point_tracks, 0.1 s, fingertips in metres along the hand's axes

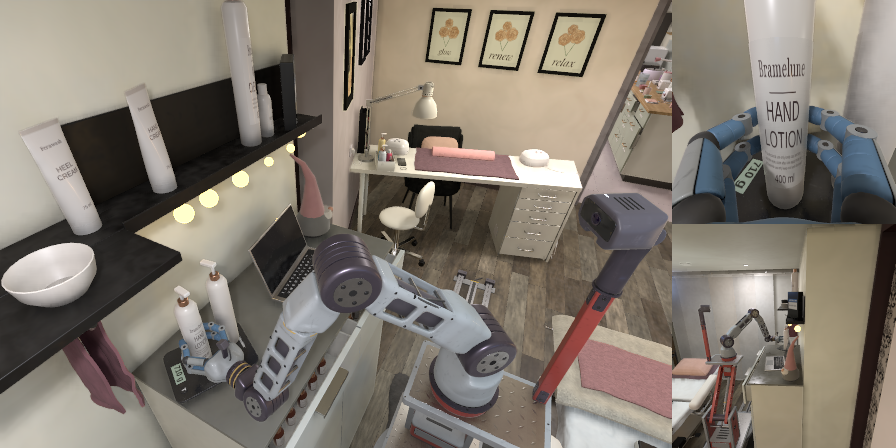R -358 297 898, -81 -34 47, 58 -46 67, 43, tips 19 -30 146, 18 29 146, -18 29 146, -18 -30 146. Base. Camera 1989, 1 -82 -57
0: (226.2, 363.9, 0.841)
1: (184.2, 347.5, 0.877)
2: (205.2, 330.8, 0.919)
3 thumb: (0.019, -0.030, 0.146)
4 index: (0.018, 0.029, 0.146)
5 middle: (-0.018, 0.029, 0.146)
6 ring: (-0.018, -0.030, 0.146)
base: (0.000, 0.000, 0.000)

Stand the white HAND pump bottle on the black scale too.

0: (226.2, 364.0, 0.841)
1: (184.1, 347.9, 0.877)
2: (205.4, 331.0, 0.920)
3 thumb: (0.018, -0.030, 0.146)
4 index: (0.018, 0.030, 0.146)
5 middle: (-0.018, 0.030, 0.146)
6 ring: (-0.018, -0.031, 0.146)
